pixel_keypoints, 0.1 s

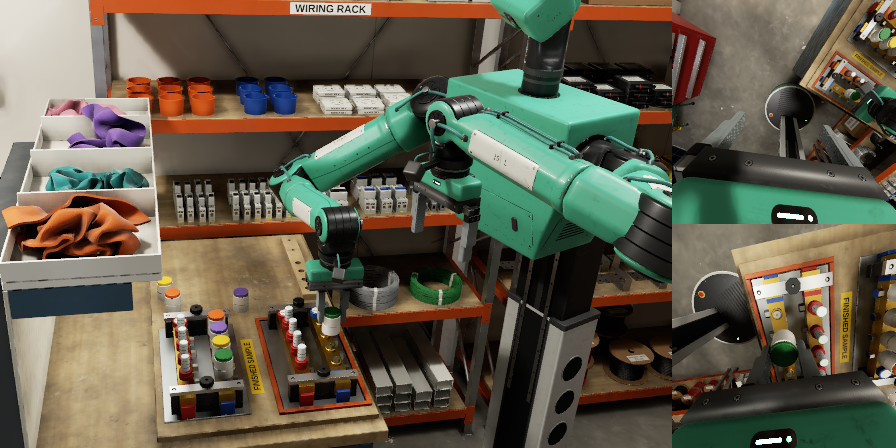R -9 189 1632, -6 90 43, -97 4 -23, 36. L 175 25 1309, -6 90 43, -55 -39 74, 110. Base. Camera 1039, 6 -90 -43

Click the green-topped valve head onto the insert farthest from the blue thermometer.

R505579490512653489491656490 L611421500578499500629545500 B500500500
